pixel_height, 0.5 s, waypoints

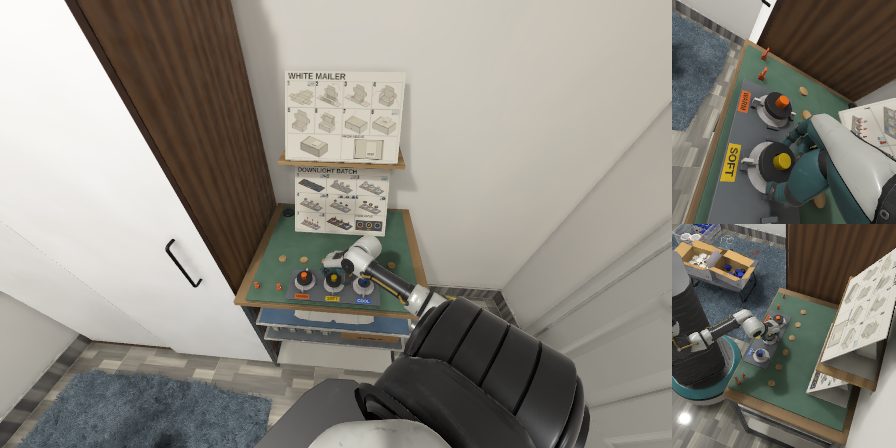R -9 699 477, 0 100 -1, -89 1 45, 35, tips 14 12 124, 15 80 125, 6 44 67, -10 40 59, -21 40 53. Base. Head -43 42. Camera 754, 0 67 74, 100 0 0

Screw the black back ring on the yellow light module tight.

R333277055501615500485t502515499i501484498m500501496r499502498l500501498 B500500500
